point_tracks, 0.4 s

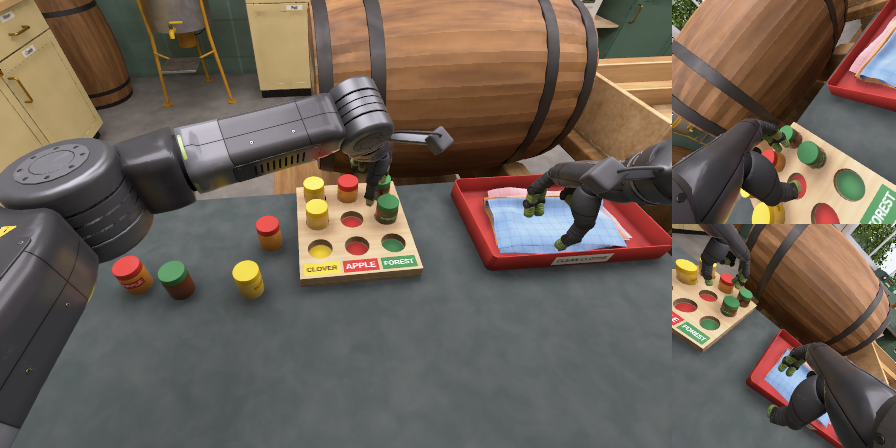R 316 1 491, 0 69 73, -14 -72 68, 52, tips 14 13 124, 24 79 125, 7 80 125, -10 41 66, -22 40 59. L 71 -68 610, 0 68 73, -29 70 -65, 51, tips 15 -14 124, 24 -79 125, 6 -80 125, -10 -40 66, -21 -39 60. Base. Head -3 42. Camera 512, 0 -68 -73
0: (593.7, 156.6, 0.404)
1: (562.2, 242.1, 0.467)
2: (534.2, 207.2, 0.515)
3: (0.014, 0.013, 0.124)
4: (0.024, 0.079, 0.125)
5: (0.007, 0.080, 0.125)
6: (-0.010, 0.041, 0.066)
7: (-0.022, 0.040, 0.059)
10: (380.3, 128.4, 0.522)
11: (369.3, 198.8, 0.587)
12: (377.4, 174.5, 0.633)
13: (0.015, -0.014, 0.124)
14: (0.024, -0.079, 0.125)
15: (0.006, -0.080, 0.125)
16: (-0.010, -0.040, 0.066)
17: (-0.021, -0.039, 0.060)
base: (0.000, 0.000, 0.000)
head: (-0.052, 0.734)

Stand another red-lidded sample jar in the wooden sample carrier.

0: (593.2, 156.6, 0.404)
1: (561.9, 242.2, 0.467)
2: (533.7, 207.1, 0.515)
3: (0.015, 0.013, 0.124)
4: (0.024, 0.080, 0.125)
7: (-0.021, 0.039, 0.059)
10: (337.0, 133.3, 0.511)
11: (330.7, 204.5, 0.576)
12: (341.9, 179.5, 0.622)
